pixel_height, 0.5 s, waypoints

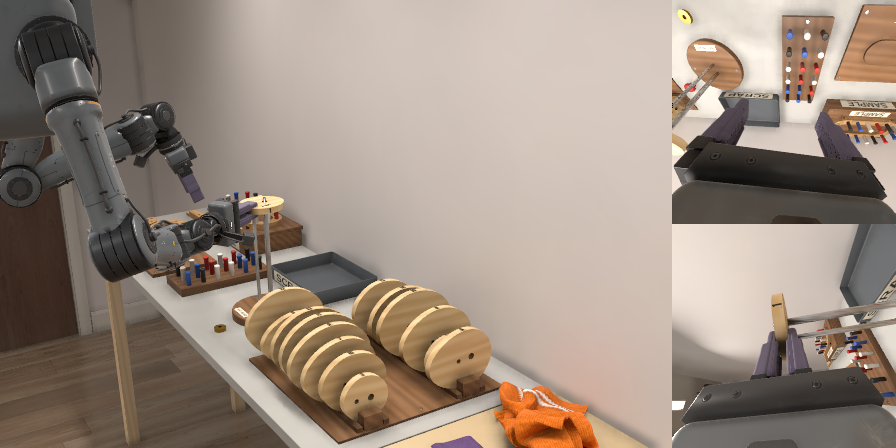R -218 552 1866, 49 -1 87, 0 100 1, 13. L -381 558 2075, 32 94 11, -33 0 94, 94. Base. Camera 818, -1 30 95, 100 4 0

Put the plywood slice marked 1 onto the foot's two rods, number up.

R255290067500500500487 L193190260 B500500500
